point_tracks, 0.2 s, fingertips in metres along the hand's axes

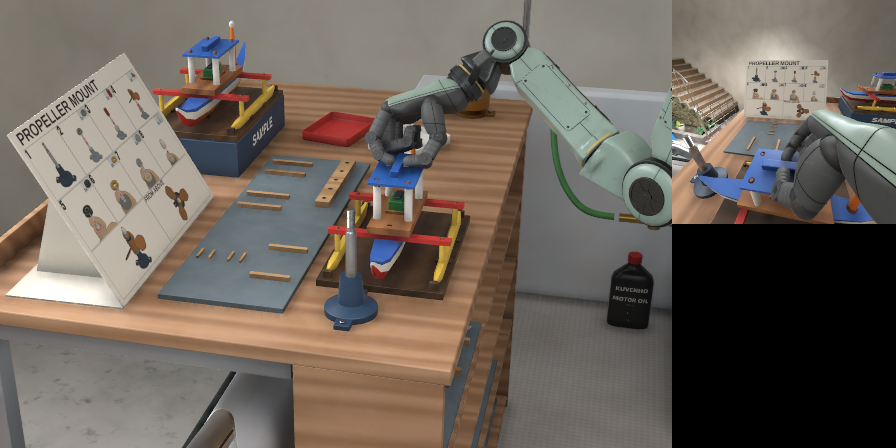R 96 -88 1735, -25 96 -14, -93 -19 31, 3, tips 22 39 129, 24 69 133, 8 54 75, -14 52 66. Base. Camera 804, -1 -91 -42
0: (413.8, 95.7, 1.753)
1: (402.8, 168.6, 1.732)
2: (388.9, 166.0, 1.739)
3 thumb: (0.022, 0.039, 0.129)
4 index: (0.024, 0.069, 0.133)
5 middle: (0.008, 0.054, 0.075)
6 ring: (-0.014, 0.052, 0.066)
base: (0.000, 0.000, 0.000)

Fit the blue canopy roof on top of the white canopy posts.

0: (414.5, 96.0, 1.753)
1: (403.7, 168.7, 1.731)
2: (389.2, 166.0, 1.739)
3 thumb: (0.022, 0.038, 0.129)
4 index: (0.024, 0.070, 0.133)
6 ring: (-0.013, 0.052, 0.067)
